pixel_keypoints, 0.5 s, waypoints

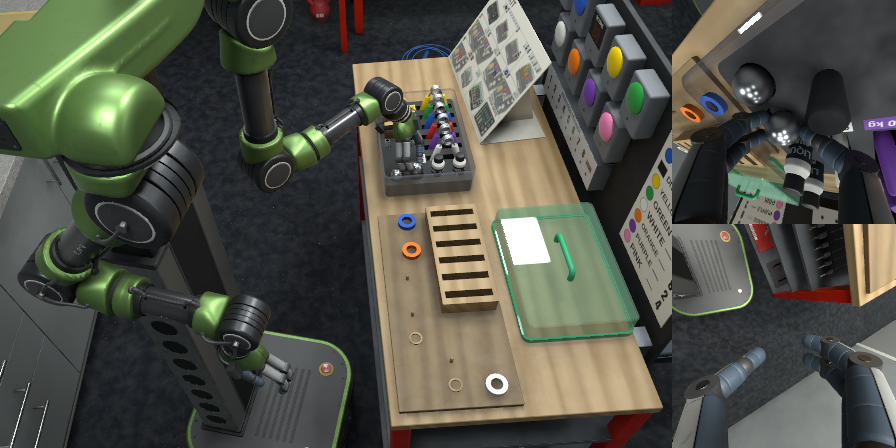R -130 316 1194, 39 65 66, 88 -6 -46, 40, tips 0 -29 145, 12 28 146, -12 28 146. L 211 -157 1596, 27 86 44, 51 -52 69, 32, tips 0 25 145, 12 -24 147, -12 -25 146. Base. Camera 2077, -6 -63 -78

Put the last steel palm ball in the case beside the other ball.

R405690500421733501448736499t500500500i500500500m500500500 L568349500583404502572419498t500504500i500496500m500497500 B500500500
